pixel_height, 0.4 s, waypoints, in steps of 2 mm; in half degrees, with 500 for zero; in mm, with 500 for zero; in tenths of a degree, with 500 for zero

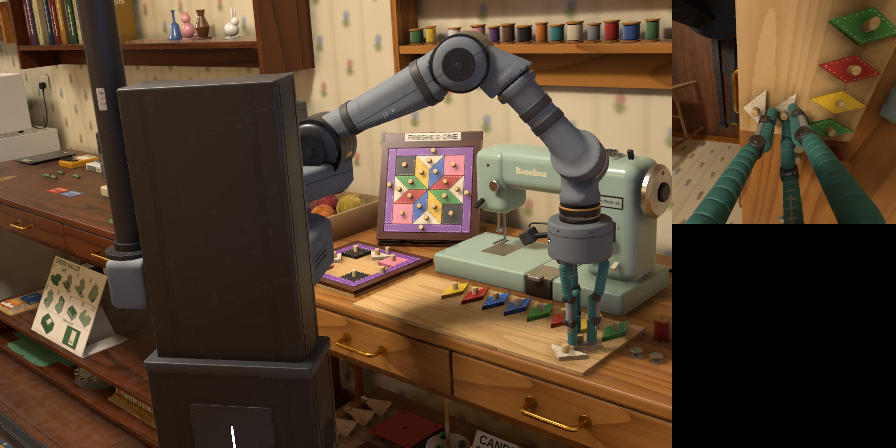R 359 581 1247, 0 100 0, -8 0 100, 21. Base. Camera 1376, -2 28 96, 100 8 0

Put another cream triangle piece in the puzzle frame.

R579334396500500500486 B500500500
